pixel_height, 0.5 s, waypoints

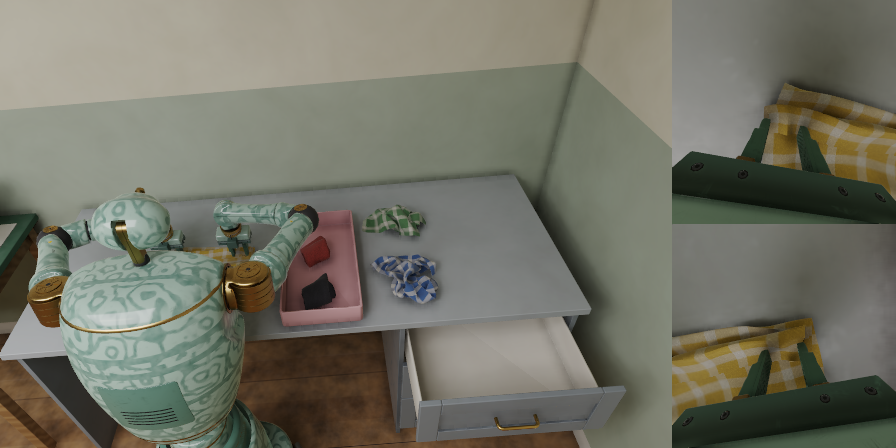R -421 1157 1198, 0 99 14, 100 0 3, 37. L -653 1156 1188, -1 99 14, 100 0 4, 38. Base. Camera 1179, -4 66 75, 100 7 0

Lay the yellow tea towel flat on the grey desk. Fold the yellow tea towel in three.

R240252020500500500493 L175258020500500500492
